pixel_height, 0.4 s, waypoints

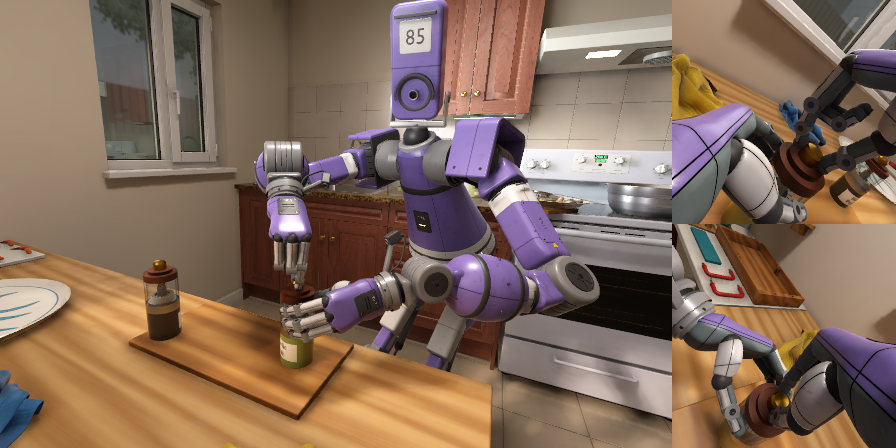R -59 206 512, 1 100 -2, 21 -2 -98, 7, tips 14 31 125, 16 62 126, 7 44 70, -10 42 62. L -56 254 509, -84 34 42, 44 0 90, 51, tips 15 -12 124, 21 -77 125, 4 -79 125, -13 -77 121. Base. Camera 368, 1 21 98, 100 -3 0

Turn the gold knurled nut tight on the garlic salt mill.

R296277163500500500506t495496499i506504499m500500500r500500500 L298305114500500500486t503456487i499524494m500513497r501507499 B500500500
